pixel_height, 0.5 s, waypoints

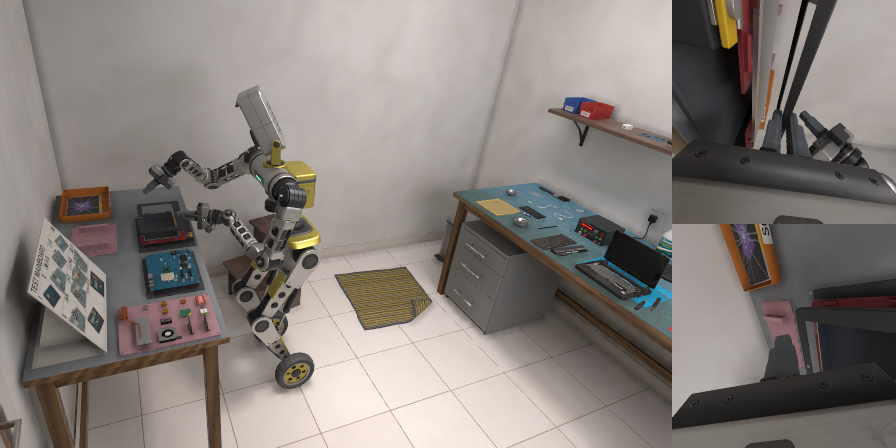R -753 895 1814, -69 66 -31, 60 75 27, 0. L -591 971 1762, -100 -1 -7, 1 -100 1, 9. Base. Camera 1050, 5 47 88, 100 -10 0

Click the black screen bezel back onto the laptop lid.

R144194144502500499503 L180217064500500500492 B500500500
